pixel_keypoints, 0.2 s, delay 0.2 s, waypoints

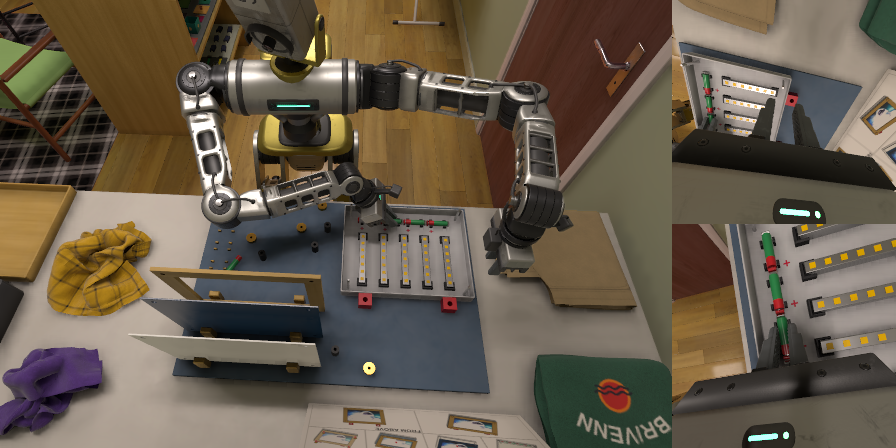R 150 -12 1051, 58 44 68, -5 85 -52, 13. L 323 79 807, 0 52 86, -6 85 -52, 26. Base. Camera 1726, 0 -52 -86

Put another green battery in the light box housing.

R531460499555483502555503498 L679514500657572500654542500 B500500500
